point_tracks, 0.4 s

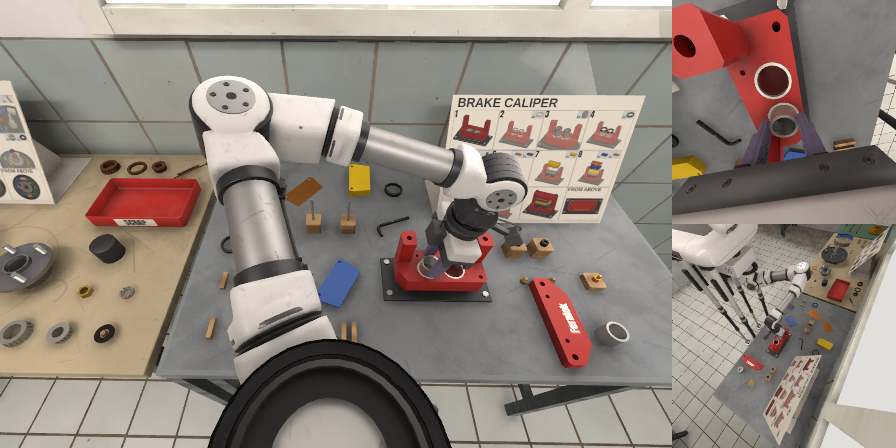R 192 77 595, -16 61 78, -2 79 -62, 37. Base. Head -3 52. Camera 604, 0 -62 -79
0: (460.1, 225.3, 0.502)
1: (428.6, 249.3, 0.613)
2: (433.7, 274.0, 0.578)
base: (0.000, 0.000, 0.000)
head: (-0.051, 0.906)

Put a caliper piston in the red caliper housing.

0: (458.0, 230.3, 0.513)
1: (426.4, 249.9, 0.628)
2: (432.6, 280.8, 0.584)
